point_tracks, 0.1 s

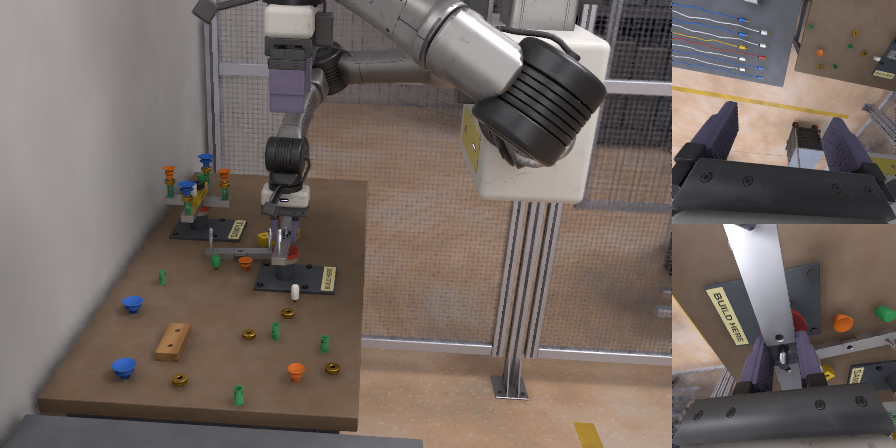R -107 20 1527, -3 91 40, -100 -5 4, 28. L -53 -159 873, -4 92 40, 4 -40 92, 94. Base. Camera 1592, 4 -92 -40
0: (284.8, 179.0, 1.479)
1: (295.7, 233.2, 1.526)
2: (273.1, 231.9, 1.528)
10: (291.8, -13.8, 0.825)
11: (294.9, 80.3, 0.925)
12: (285.8, 102.2, 0.821)
base: (0.000, 0.000, 0.000)

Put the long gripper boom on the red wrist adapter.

0: (284.2, 186.2, 1.486)
1: (288.6, 239.6, 1.534)
2: (278.9, 239.0, 1.535)
10: (291.7, -13.8, 0.825)
11: (294.8, 80.2, 0.925)
12: (285.7, 102.1, 0.821)
